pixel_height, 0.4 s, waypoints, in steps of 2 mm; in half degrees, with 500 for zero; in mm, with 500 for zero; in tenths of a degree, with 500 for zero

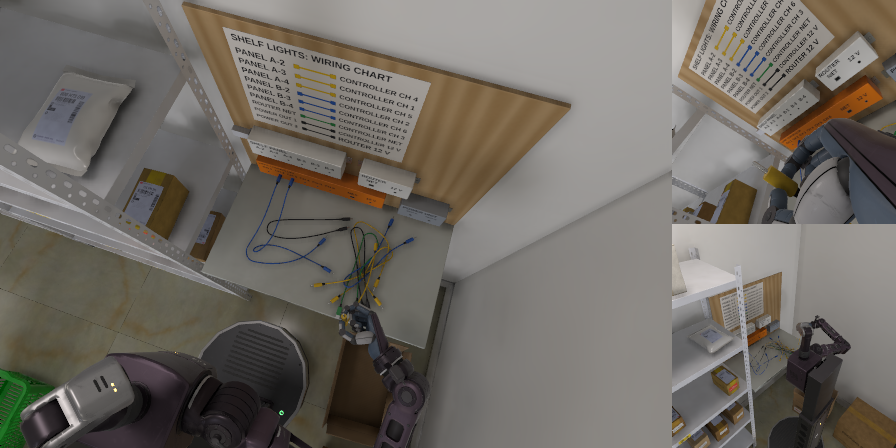R 13 778 59, -96 2 28, 27 21 94, 2, tips 15 29 91, 16 48 91, 5 38 54, -9 36 48, -18 35 44. Base. Camera 1977, 1 94 33, 100 -1 0

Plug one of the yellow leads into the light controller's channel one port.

R338317598500499499498t501504499i501496498m500500500r500499500l500500500 B500500500
